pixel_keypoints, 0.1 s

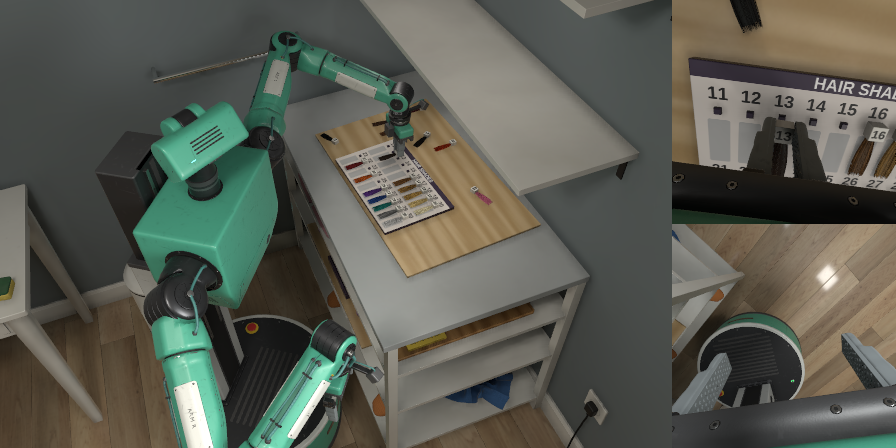R 11 380 1401, 8 68 72, -29 71 -64, 110. L 204 -238 2015, 5 69 73, 35 67 -66, 17. Base. Camera 1389, -7 -68 -73

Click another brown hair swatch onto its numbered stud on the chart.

R500708500 L562346501563392504560387499 B500500500
